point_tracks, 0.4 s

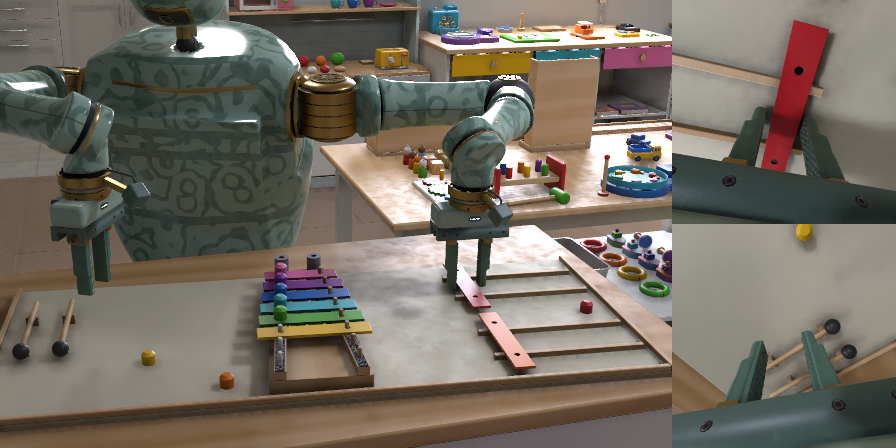R -325 74 1228, -1 94 35, -25 33 -91, 36. L 201 84 1410, 0 94 35, -99 6 -15, 36. Base. Camera 1456, 0 -94 -35
0: (85.5, 193.3, 1.186)
1: (103.3, 270.2, 1.253)
2: (82.9, 286.3, 1.202)
10: (469.4, 204.0, 1.368)
11: (448.0, 278.6, 1.406)
12: (482.9, 276.3, 1.414)
base: (0.000, 0.000, 0.000)

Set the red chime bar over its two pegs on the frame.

0: (85.3, 193.4, 1.186)
1: (103.1, 270.3, 1.253)
2: (82.7, 286.4, 1.202)
10: (469.6, 203.8, 1.368)
11: (455.0, 278.0, 1.407)
12: (476.1, 276.6, 1.412)
